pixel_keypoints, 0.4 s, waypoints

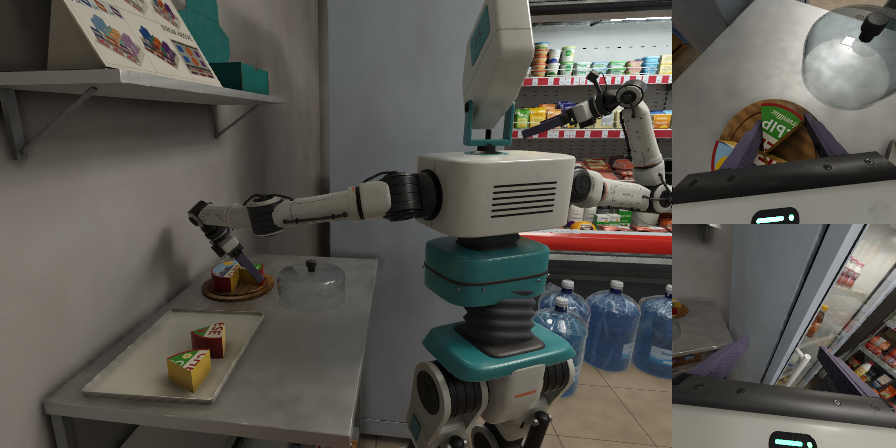R 633 -302 1272, -58 17 80, 72 -36 60, 128. L -261 159 1285, 49 73 48, 51 21 -83, 74. Base. Camera 525, -1 -97 -25

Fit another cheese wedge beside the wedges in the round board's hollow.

R737334500 L393509481421557482411545482 B500500500
